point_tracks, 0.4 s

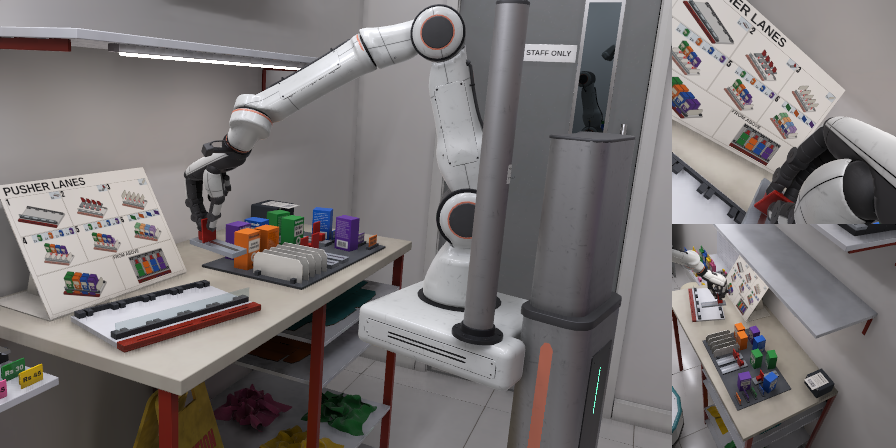R -297 -5 1468, -2 95 32, -78 -22 59, 0, tips 21 56 176, 34 77 178, 9 77 177, -15 60 80, -31 59 73. Base. Camera 513, 5 -97 -22
0: (204.8, 170.7, 1.430)
1: (209.8, 221.9, 1.462)
2: (204.2, 220.0, 1.474)
3: (0.021, 0.056, 0.176)
4: (0.034, 0.077, 0.178)
5: (0.009, 0.077, 0.177)
6: (-0.015, 0.060, 0.080)
7: (-0.031, 0.059, 0.073)
base: (0.000, 0.000, 0.000)

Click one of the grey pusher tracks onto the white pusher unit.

0: (170.1, 197.0, 1.356)
1: (176.3, 250.1, 1.390)
2: (170.9, 247.8, 1.402)
3: (0.023, 0.080, 0.167)
4: (0.031, 0.065, 0.173)
5: (0.008, 0.066, 0.172)
6: (-0.015, 0.061, 0.080)
7: (-0.030, 0.059, 0.073)
